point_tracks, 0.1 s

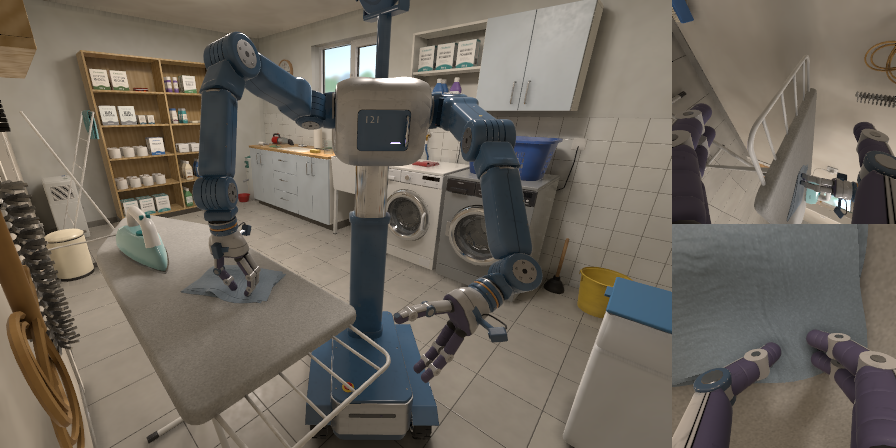R -238 148 744, 5 91 42, 95 8 -29, 25, tips 0 -11 146, 12 29 147, -12 34 147. L 137 212 538, -85 49 -19, -37 -81 -45, 126, tips 0 76 146, 12 -74 147, -12 -74 147. Camera 1296, 0 -94 -34
0: (226.3, 240.5, 0.694)
1: (228.3, 283.2, 0.751)
2: (244.4, 285.8, 0.737)
3: (0.000, -0.011, 0.146)
4: (0.012, 0.029, 0.147)
5: (-0.012, 0.034, 0.147)
10: (466.2, 306.8, 0.561)
11: (402.0, 316.2, 0.505)
12: (423.5, 369.2, 0.571)
13: (0.000, 0.076, 0.146)
14: (0.012, -0.074, 0.147)
15: (-0.012, -0.074, 0.147)

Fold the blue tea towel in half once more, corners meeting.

0: (226.1, 241.7, 0.695)
1: (228.9, 284.3, 0.751)
2: (243.3, 286.7, 0.739)
4: (0.012, 0.027, 0.147)
5: (-0.012, 0.026, 0.147)
10: (466.1, 307.0, 0.560)
11: (401.7, 316.4, 0.504)
12: (423.3, 369.5, 0.570)
13: (0.000, 0.075, 0.145)
14: (0.012, -0.073, 0.147)
15: (-0.012, -0.073, 0.147)
